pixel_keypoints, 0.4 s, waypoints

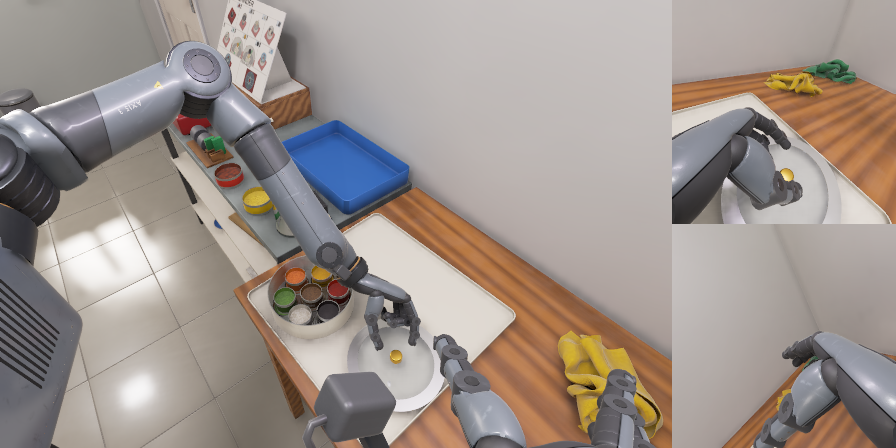R 142 111 281, 32 -30 90, 94 21 -26, 96, tips 17 -13 122, 29 106 123, 6 107 125, -18 107 121. L 111 218 718, 12 99 1, -97 12 -21, 29, tips 16 -16 124, 26 -78 125, 6 -43 75, -13 -40 67. Base. Camera 1543, -5 -71 -70

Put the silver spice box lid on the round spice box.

R723910500 L553582504549678505570673503t501500500i500501499m500500500r500500500 B500500500
